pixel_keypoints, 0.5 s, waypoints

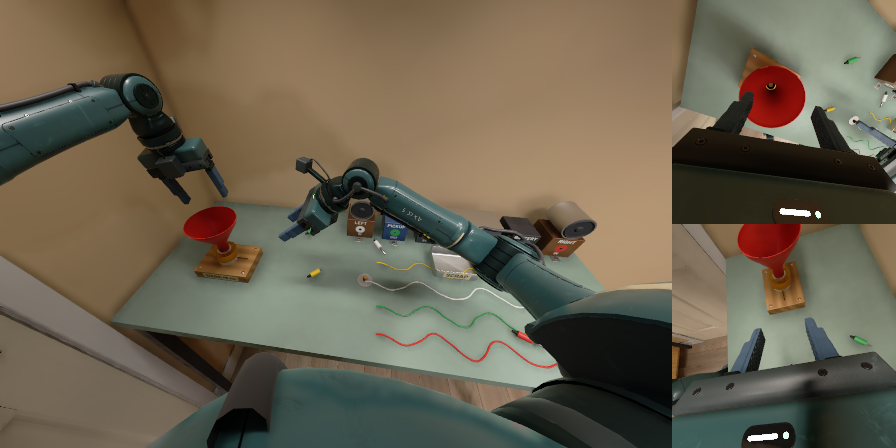R -107 5 520, -74 42 53, 15 -67 73, 56. L -304 -68 517, 12 67 73, 98 -18 0, 79. Base. Head -16 42. Camera 532, 0 -74 -67

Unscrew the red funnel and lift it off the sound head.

R490465500 L338391497387464489342469473 B500500500 E501500
